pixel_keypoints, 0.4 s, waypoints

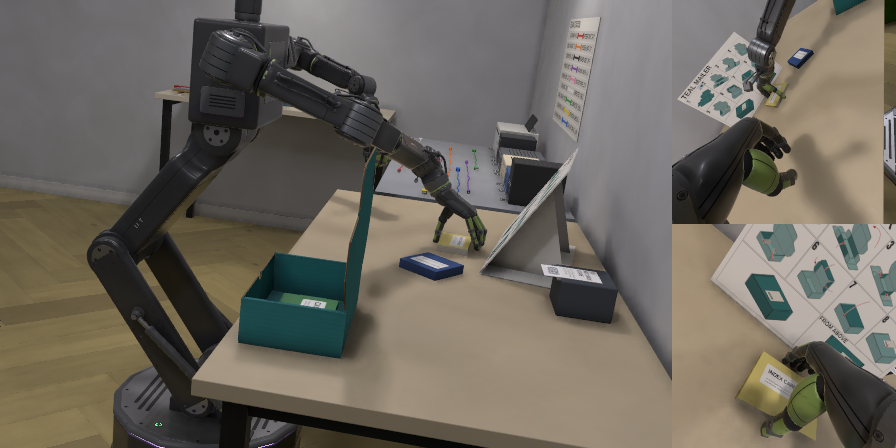R 310 44 1980, -8 96 26, 96 14 -23, 90, tips 14 -8 123, 21 95 126, 4 98 125, -13 97 122, -28 95 107. L 103 -180 2213, -11 96 26, -58 -28 77, 24, tips 15 -27 124, 21 -67 126, 3 -67 126, -13 -67 122, -28 -70 109. Base. Camera 1293, 11 -96 -26

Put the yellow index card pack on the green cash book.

R626456500605522498636528502t500515501i500484499m500482500r500484500l500489502 L540342500529402501541408499t500500500i500500500m500500500r500500500l500500500 B500500500
